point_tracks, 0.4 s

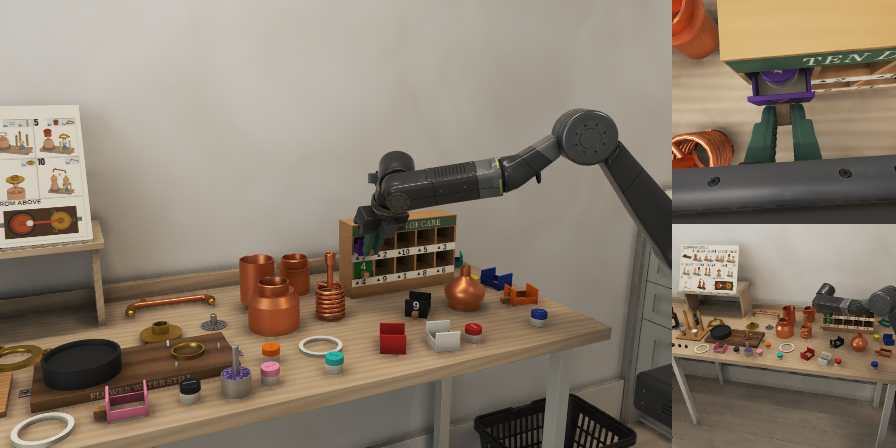R 82 59 1380, -20 74 64, 91 -10 40, 13. Base. Camera 506, 0 -97 -23
0: (383.2, 209.5, 1.302)
1: (363.8, 249.0, 1.373)
2: (376.3, 247.4, 1.386)
base: (0.000, 0.000, 0.000)

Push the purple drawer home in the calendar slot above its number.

0: (378.4, 208.0, 1.324)
1: (357.5, 247.3, 1.392)
2: (373.9, 245.1, 1.410)
